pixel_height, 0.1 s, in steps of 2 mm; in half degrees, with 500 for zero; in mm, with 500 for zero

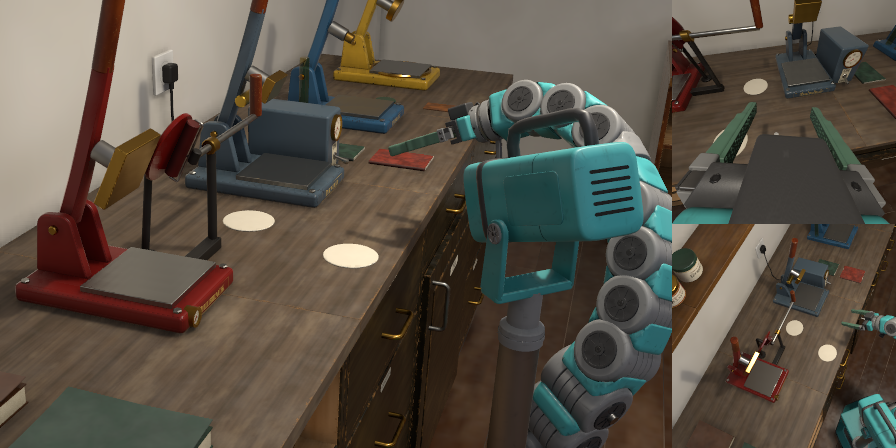R 144 506 1544, -81 44 40, 49 14 86, 80. Camera 1485, 1 39 92, 100 -4 0

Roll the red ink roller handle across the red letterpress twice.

R383128504513493514500
